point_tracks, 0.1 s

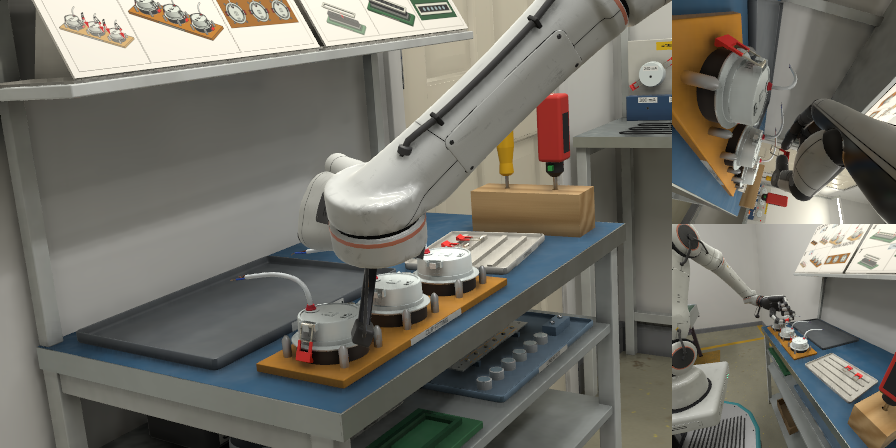R 64 22 1101, 55 15 83, -80 -21 56, 4, tips 25 47 155, 26 81 158, 9 64 89, -15 61 79, -32 60 72. Base. Camera 372, -9 -97 -22
0: (333.6, 226.6, 1.002)
1: (396.2, 243.1, 1.094)
2: (379.6, 238.7, 1.108)
3: (0.025, 0.047, 0.155)
4: (0.026, 0.081, 0.158)
5: (0.009, 0.064, 0.089)
6: (-0.015, 0.061, 0.079)
7: (-0.032, 0.060, 0.072)
base: (0.000, 0.000, 0.000)

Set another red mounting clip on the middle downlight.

0: (325.8, 244.2, 0.986)
1: (386.1, 250.8, 1.083)
2: (371.3, 248.5, 1.094)
3: (0.025, 0.056, 0.151)
4: (0.028, 0.073, 0.153)
6: (-0.015, 0.062, 0.079)
7: (-0.031, 0.059, 0.073)
